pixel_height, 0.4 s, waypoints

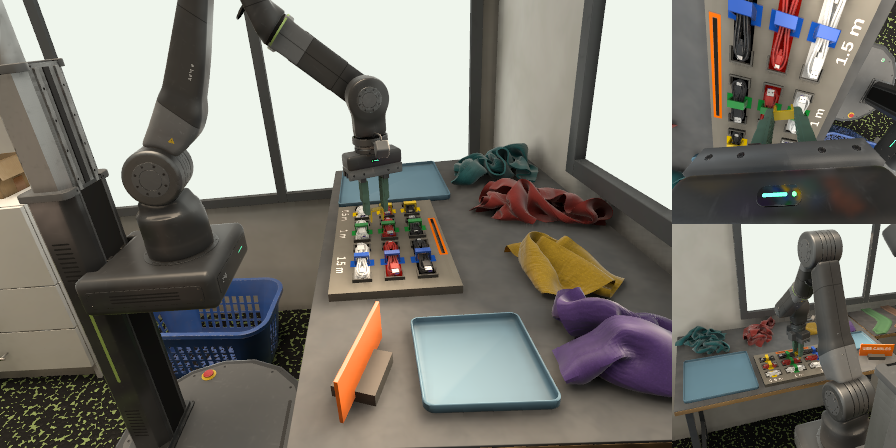R 43 349 833, 0 100 -1, -96 0 -27, 28. Base. Camera 433, -5 41 91, 99 11 0

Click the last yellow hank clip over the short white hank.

R363193081501523500472 B500500500
